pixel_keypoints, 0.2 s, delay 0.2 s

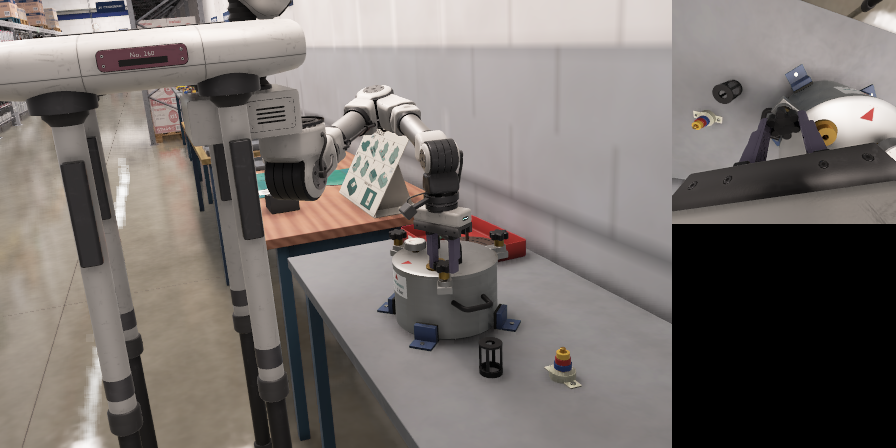R 220 82 1303, 9 95 29, -69 -15 70, 39. Base. Camera 660, -9 -95 -29

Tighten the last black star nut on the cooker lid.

R604475500606566498607553502 B500500500
